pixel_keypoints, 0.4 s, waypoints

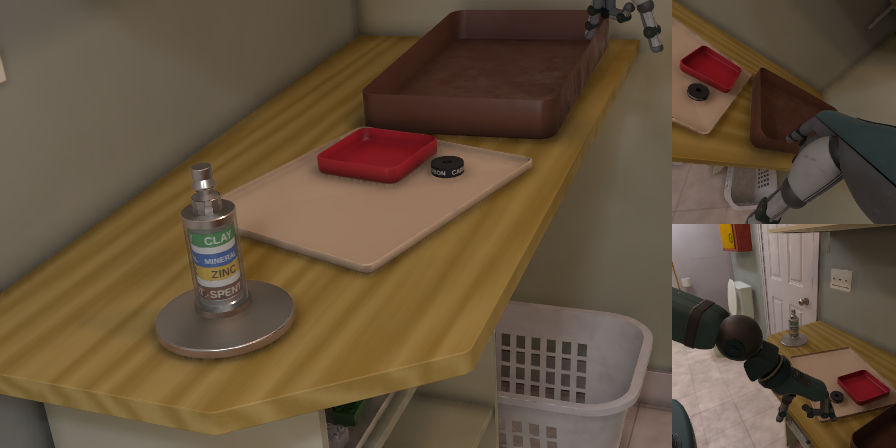R 395 -259 1403, 9 91 42, -56 -30 77, 71, tips 15 -12 123, 16 105 124, 6 44 79. Base. Camera 565, -10 -90 -42

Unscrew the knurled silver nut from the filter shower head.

R777114495797227501754216490t500514501i499489501m500500495
